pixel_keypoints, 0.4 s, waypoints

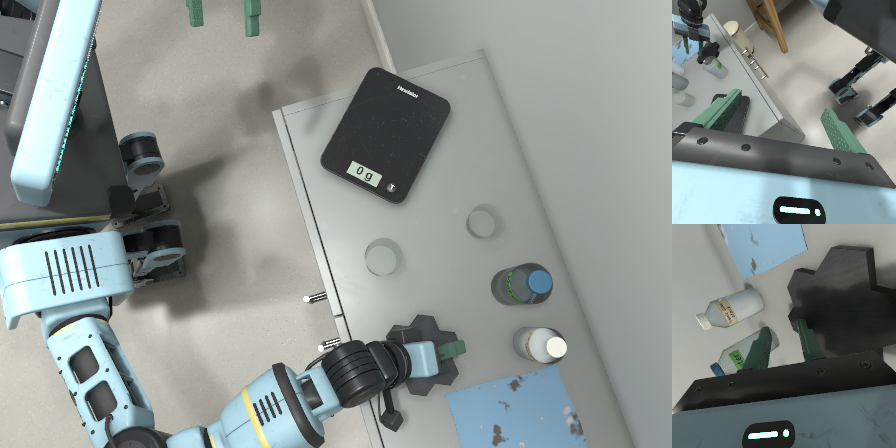R 182 204 870, 76 -2 65, -63 23 74, 36. L -171 -304 804, -3 87 49, -80 -31 51, 110. Camera 942, -1 -17 -99

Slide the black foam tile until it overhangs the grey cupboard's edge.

R550707515 L381103500
